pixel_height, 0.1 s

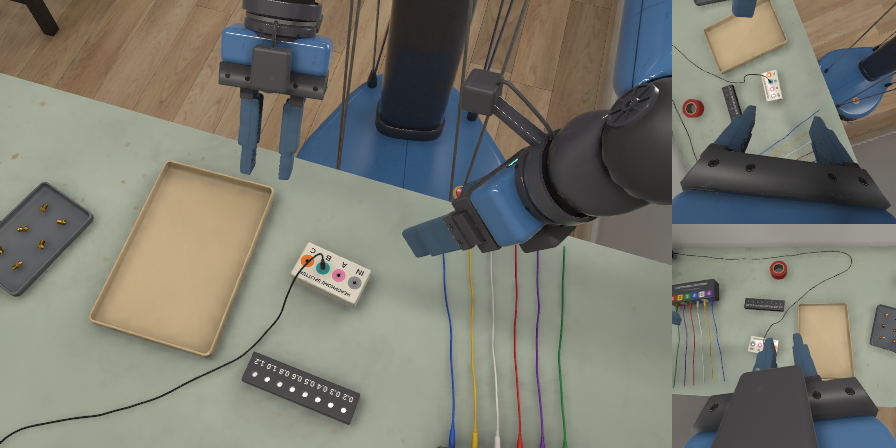R -64 482 302, -13 77 -63, -99 -7 13, 26. L 111 484 242, -41 89 22, 74 18 65, 76. Camera 697, 1 90 44, 100 -1 0

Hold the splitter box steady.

R290158223486495498501 L433220218512485504500
